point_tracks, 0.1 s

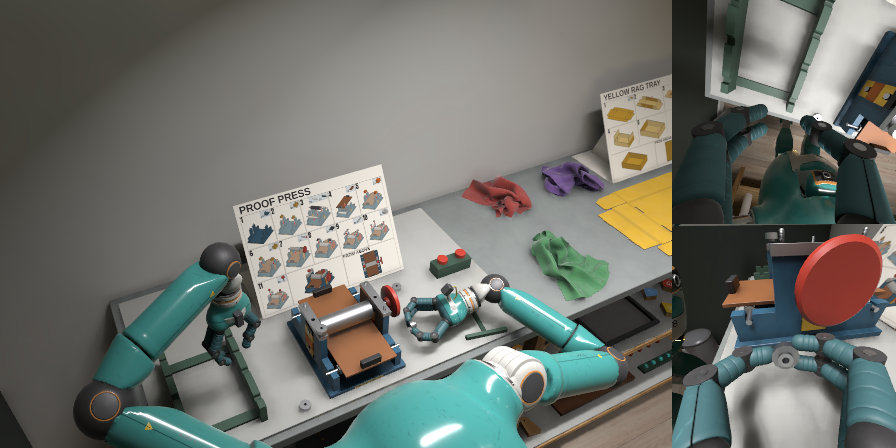R 175 251 1476, -91 40 -7, -32 -61 72, 15, tips 0 -17 129, 12 15 130, -12 16 130. L -204 252 1227, 1 78 62, 75 -41 51, 36, tips 0 27 146, 12 -26 147, -12 -26 147. Base. Camera 1177, 0 -78 -63
0: (451.7, 306.5, 1.484)
1: (410.2, 332.1, 1.463)
2: (404.2, 321.3, 1.488)
3: (0.000, -0.017, 0.129)
4: (0.012, 0.015, 0.130)
5: (-0.012, 0.016, 0.130)
10: (227.0, 306.3, 1.153)
11: (245.4, 340.9, 1.242)
12: (222.2, 355.2, 1.213)
13: (0.000, 0.027, 0.146)
14: (0.012, -0.026, 0.147)
15: (-0.012, -0.026, 0.147)
base: (0.000, 0.000, 0.000)

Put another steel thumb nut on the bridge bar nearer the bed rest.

0: (450.0, 311.1, 1.493)
1: (407.4, 334.3, 1.477)
2: (404.0, 328.1, 1.491)
3: (0.000, -0.011, 0.127)
4: (0.012, 0.011, 0.129)
5: (-0.012, 0.011, 0.128)
10: (227.0, 306.2, 1.153)
11: (245.4, 340.8, 1.242)
12: (222.3, 355.1, 1.213)
13: (0.000, 0.026, 0.146)
